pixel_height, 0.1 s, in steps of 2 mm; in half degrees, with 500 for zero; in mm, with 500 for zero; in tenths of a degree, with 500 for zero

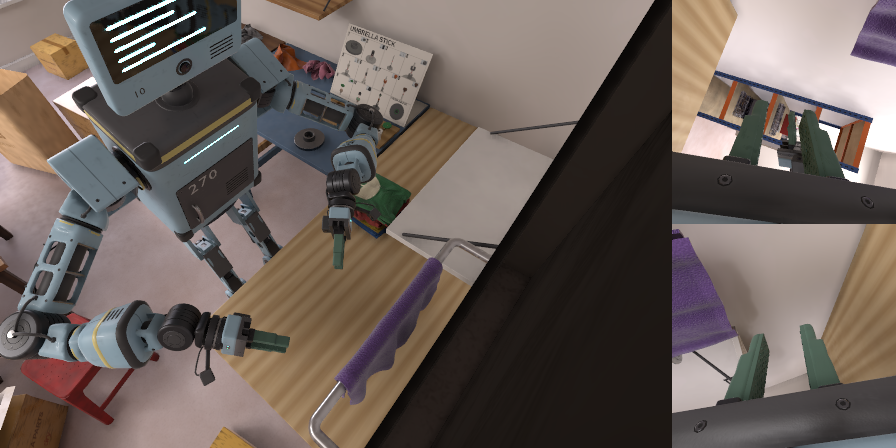R -143 776 248, 95 29 -9, -30 96 0, 30. L -25 775 441, -8 29 -95, -6 -96 -29, 30. Base. Camera 1854, -3 81 58, 100 4 0

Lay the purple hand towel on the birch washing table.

R285351540499503482500 L339272540483499503500 B500500500
